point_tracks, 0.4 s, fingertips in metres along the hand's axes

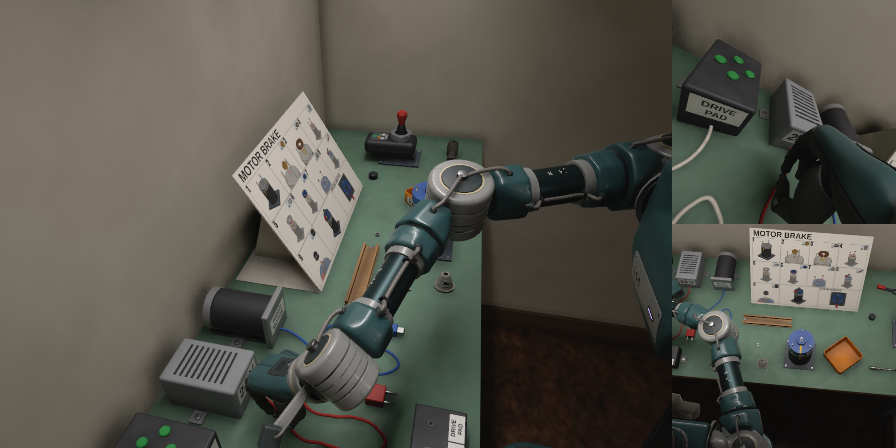R -91 288 700, -1 78 63, -80 -38 46, 0, tips 17 35 106, 19 56 108, 7 44 68, -10 41 60, -21 40 55. Base. Camera 682, -4 -80 -59
0: (268.7, 367.2, 0.625)
1: (279.9, 417.6, 0.695)
2: (270.1, 410.0, 0.704)
3 thumb: (0.017, 0.035, 0.106)
4 index: (0.019, 0.056, 0.108)
5 middle: (0.007, 0.044, 0.068)
6 ring: (-0.010, 0.041, 0.060)
7 little: (-0.021, 0.040, 0.055)
base: (0.000, 0.000, 0.000)

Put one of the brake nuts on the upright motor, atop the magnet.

0: (302.8, 296.9, 0.624)
1: (311.1, 354.5, 0.694)
2: (300.7, 347.9, 0.703)
3 thumb: (0.018, 0.037, 0.106)
4 index: (0.019, 0.053, 0.106)
5 middle: (0.006, 0.044, 0.068)
